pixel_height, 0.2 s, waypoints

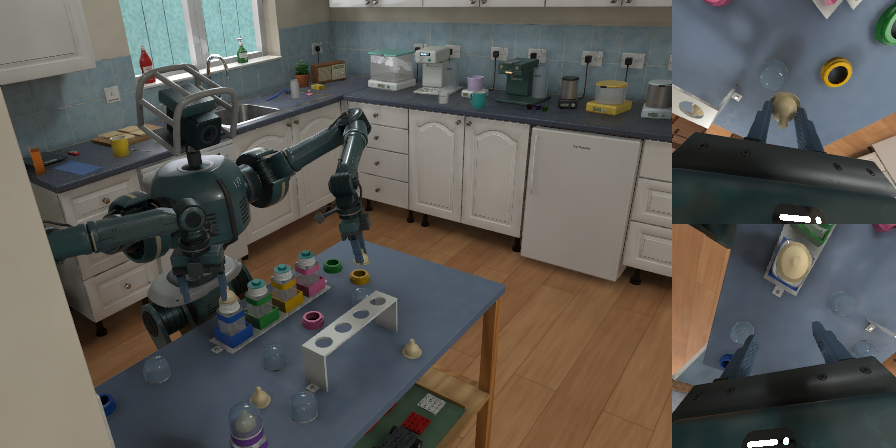R -344 683 1102, 1 100 0, 100 -1 3, 76. L 26 726 1342, 18 98 -5, 23 1 97, 32. Base. Camera 867, -2 42 91, 100 6 0

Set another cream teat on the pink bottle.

R144326173500499500500 L315234183500465502497 B500500500
